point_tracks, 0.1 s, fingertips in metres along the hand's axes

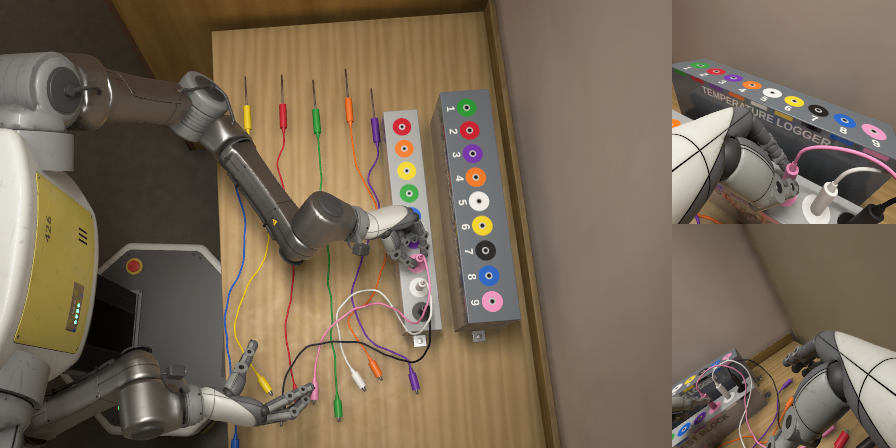R -96 246 1225, 56 -52 65, 76 63 -16, 104, tips 9 -10 133, 25 112 135, 7 113 135, -11 113 131. L 155 61 1357, 47 68 57, -71 67 -22, 5, tips 16 -35 134, 17 -64 136, 7 -49 68, -11 -47 60. Base. Camera 1460, -1 -24 -97
0: (233.1, 415.4, 1.148)
1: (252.0, 343.4, 1.235)
2: (306.2, 391.0, 1.216)
3 thumb: (0.009, -0.010, 0.133)
4 index: (0.025, 0.112, 0.135)
5 middle: (0.007, 0.113, 0.135)
6 ring: (-0.011, 0.113, 0.131)
10: (389.8, 212.0, 1.289)
11: (412.1, 259.8, 1.355)
12: (421.0, 250.8, 1.360)
13 thumb: (0.016, -0.035, 0.134)
14 index: (0.017, -0.064, 0.136)
15 middle: (0.007, -0.049, 0.068)
16 ring: (-0.011, -0.047, 0.060)
base: (0.000, 0.000, 0.000)

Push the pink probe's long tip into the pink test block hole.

0: (232.5, 415.4, 1.147)
1: (251.5, 343.3, 1.235)
2: (305.7, 391.0, 1.215)
10: (389.5, 212.0, 1.288)
11: (411.7, 259.8, 1.354)
12: (420.8, 250.7, 1.360)
13 thumb: (0.016, -0.034, 0.134)
14 index: (0.017, -0.066, 0.136)
15 middle: (0.007, -0.049, 0.067)
